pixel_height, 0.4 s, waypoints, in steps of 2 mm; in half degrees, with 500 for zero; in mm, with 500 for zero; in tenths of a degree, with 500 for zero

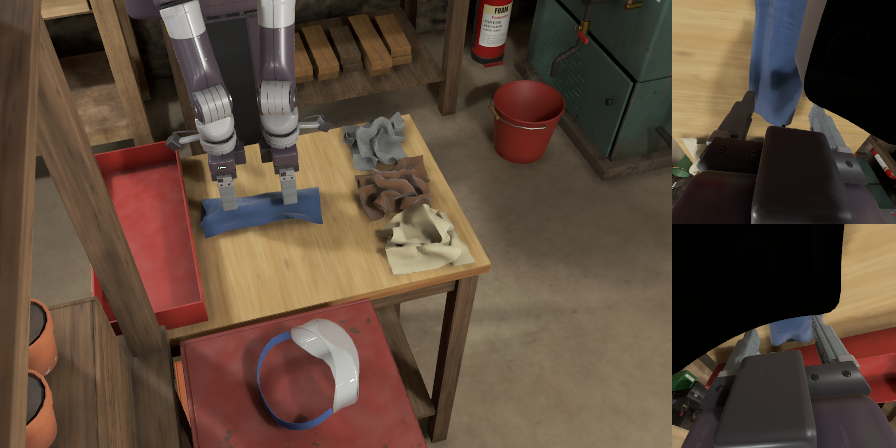R -251 1008 1027, 0 100 1, 17 1 -99, 76. L -129 1007 1042, 0 100 0, -17 0 99, 79. Base. Camera 1874, -2 74 68, 100 3 0

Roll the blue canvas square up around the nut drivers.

R229198422500501500504 L287191422500501501503 B500500500
